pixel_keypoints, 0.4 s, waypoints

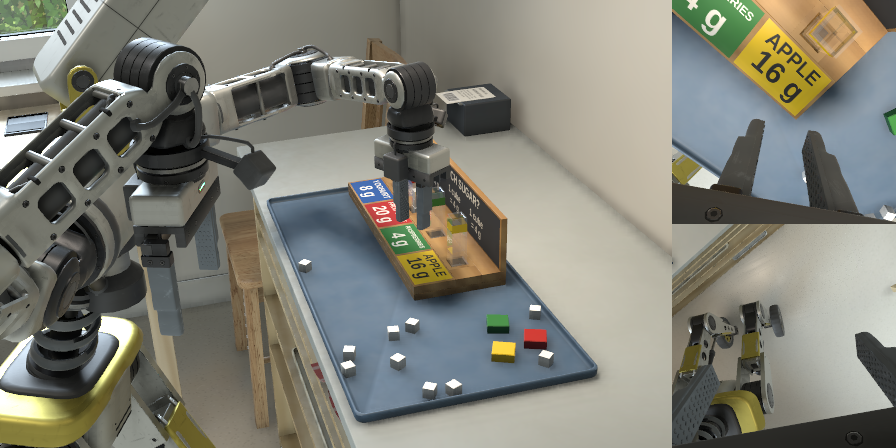R -138 61 898, 6 89 45, -16 45 -88, 110. L 117 -11 1436, 6 89 45, 69 29 -67, 32. Base. Camera 1624, -6 -89 -45

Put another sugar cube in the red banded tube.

R338422500 L573457457590573460559561456 B500500500
